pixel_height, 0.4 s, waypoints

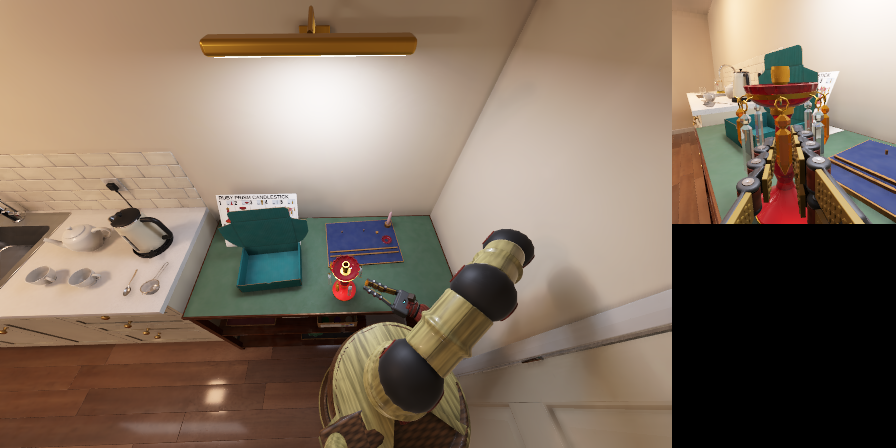R 140 912 391, -87 0 50, 50 0 87, 16. Base. Camera 1081, 0 78 63, 100 0 0

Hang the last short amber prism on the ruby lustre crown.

R366285169500500500484 B500500500
